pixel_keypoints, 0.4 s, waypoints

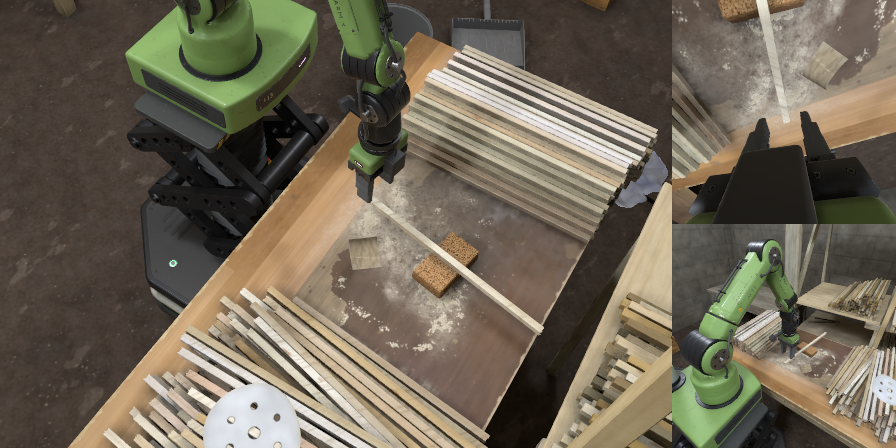R 70 -70 1285, 0 53 85, -69 62 -38, 46. Camera 1150, 0 -52 -85

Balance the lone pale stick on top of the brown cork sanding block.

R526327472546367482501425467
